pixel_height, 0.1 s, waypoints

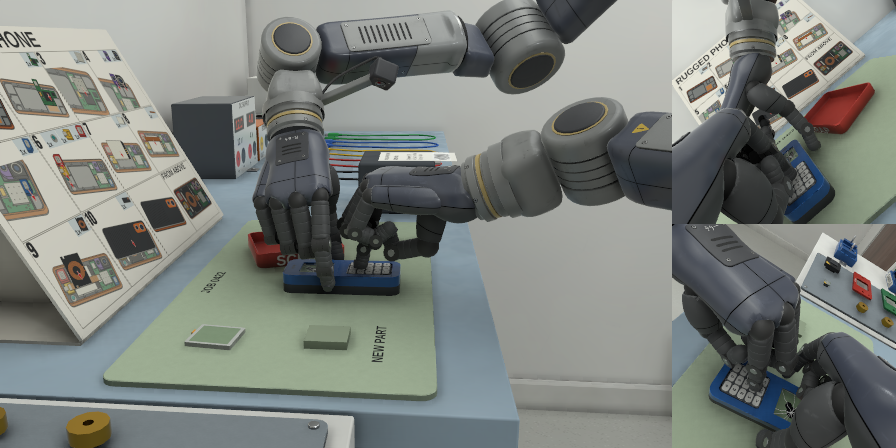R -9 215 633, 21 98 -2, -12 0 -99, 40, tips 15 8 125, 15 82 126, 6 43 74, -10 40 66, -21 39 60. L 25 209 626, -47 86 20, 80 51 -32, 0, tips 21 -44 81, 17 -48 125, 6 -43 75, -10 -40 66, -22 -39 60. Base. Camera 243, 0 26 96, 100 2 0

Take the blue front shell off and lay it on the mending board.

R330269022500500500495t500503500i500495500m500500500r500500499l499499500 L363265029499500499500t500500500i500501500m500500500r500500500l500500500 B500500500
